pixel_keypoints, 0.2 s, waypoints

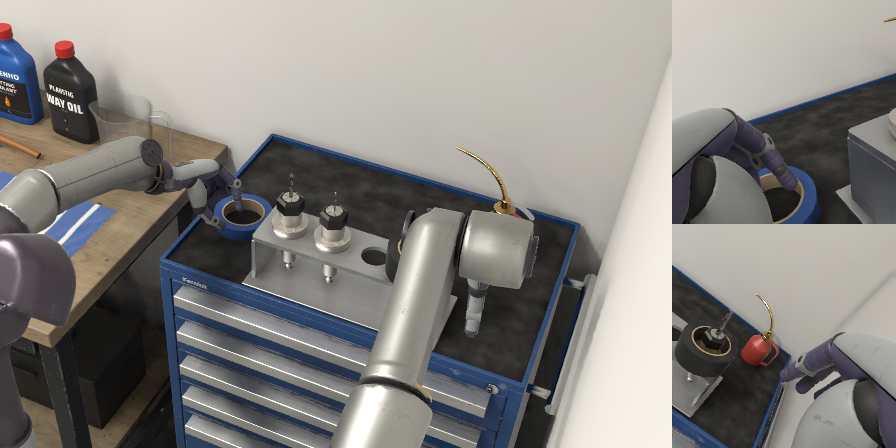R 197 87 1177, -1 67 74, 37 -69 62, 106, tips 16 -12 136, 28 115 137, 6 115 138, -18 116 134. L -197 -20 1620, 44 72 54, -49 70 -53, 13, tips 16 -27 137, 25 -75 138, 6 -36 98, -11 -30 88. Camera 2064, 6 -77 -64

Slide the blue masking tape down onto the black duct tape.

R660507500t500500501i500500500m500500500r500500500 L355420528384502526394482527t500500500i500500500m500500500r500500500
